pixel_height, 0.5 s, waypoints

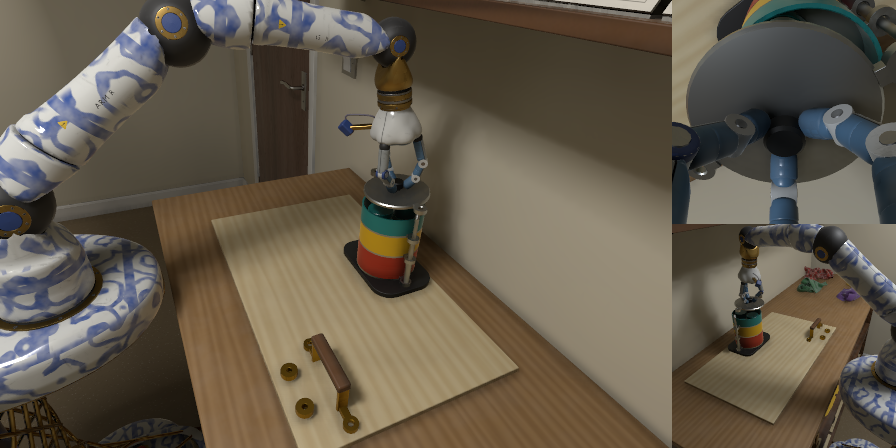R 137 354 706, 16 99 1, 61 -11 79, 21, tips 0 -18 146, 17 10 146, -15 9 146. Base. Camera 589, 3 54 84, 100 -5 0

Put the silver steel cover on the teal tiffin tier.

R397179230497500507485t500508496i491495495m510494495 B500500500
